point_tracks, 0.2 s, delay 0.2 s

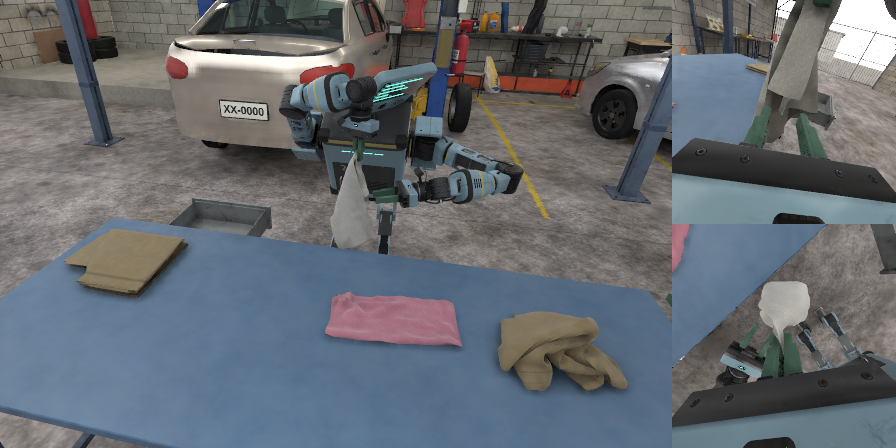R 71 -213 1289, -2 86 51, -80 -32 51, 3. L 138 -90 1351, -99 13 -5, -11 -52 85, 37. Base. Camera 1588, 2 -86 -51
0: (359.0, 118.0, 1.227)
1: (360.3, 156.4, 1.283)
2: (354.3, 154.7, 1.295)
10: (412.2, 191.4, 1.357)
11: (375.1, 192.1, 1.376)
12: (378.4, 200.0, 1.327)
base: (0.000, 0.000, 0.000)

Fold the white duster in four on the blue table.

0: (359.0, 118.0, 1.227)
1: (360.6, 156.5, 1.282)
2: (354.0, 154.6, 1.295)
10: (402.9, 193.1, 1.354)
11: (365.9, 194.0, 1.371)
12: (368.7, 201.6, 1.325)
